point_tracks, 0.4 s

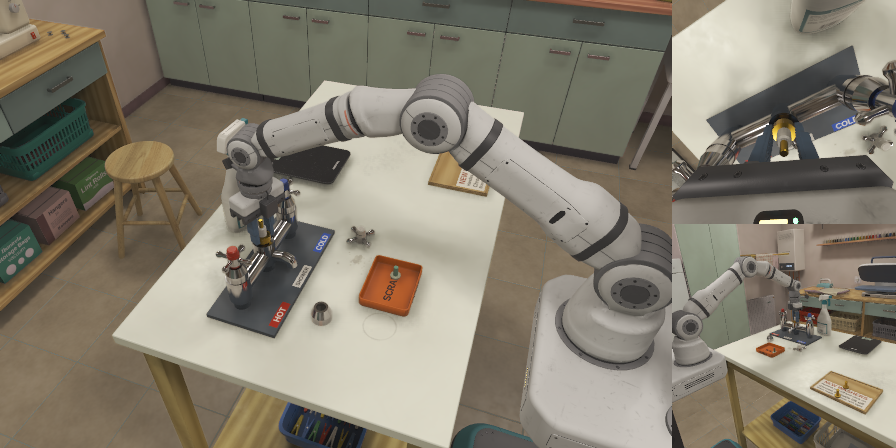R -159 21 1170, 1 75 66, 67 -50 55, 30. Base. Camera 900, -1 -75 -66
0: (255.2, 188.9, 1.090)
1: (252.6, 238.6, 1.156)
2: (269.7, 227.0, 1.183)
base: (0.000, 0.000, 0.000)

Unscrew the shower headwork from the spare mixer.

0: (255.1, 188.8, 1.089)
1: (250.1, 240.1, 1.152)
2: (271.9, 225.5, 1.186)
